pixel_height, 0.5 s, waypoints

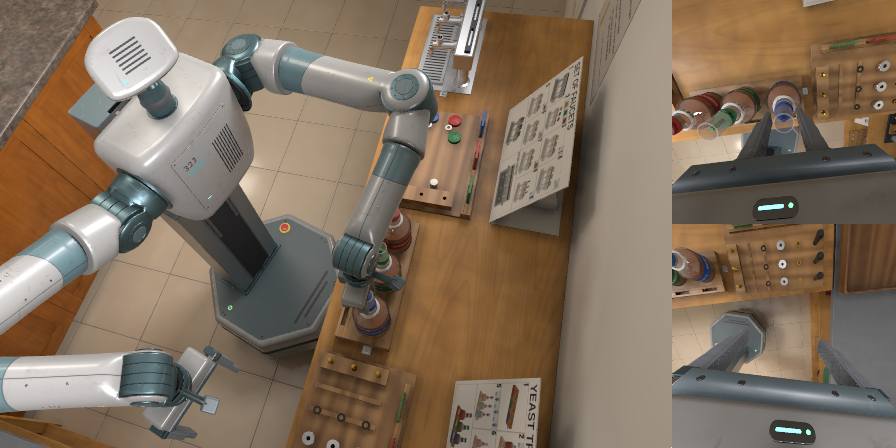R -385 962 123, 0 100 0, -52 0 -85, 128. L -89 1115 361, 0 100 0, -28 0 -96, 46. Base. Camera 1345, -13 89 45, 99 14 0

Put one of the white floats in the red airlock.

R211398383500500500500 L365292262500500500500 B500500500
